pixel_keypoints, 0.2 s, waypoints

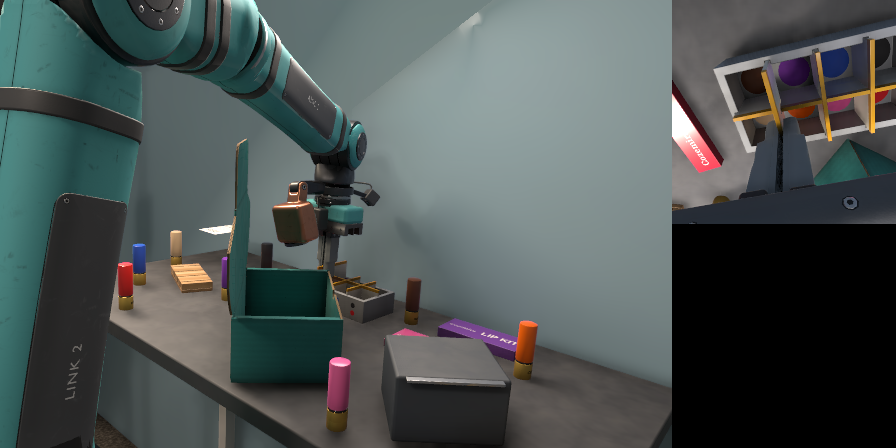R -18 82 966, -9 98 16, 73 17 -66, 2. Base. Camera 329, 6 -98 -19

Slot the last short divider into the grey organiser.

R495474502486571500492574504 B500500500
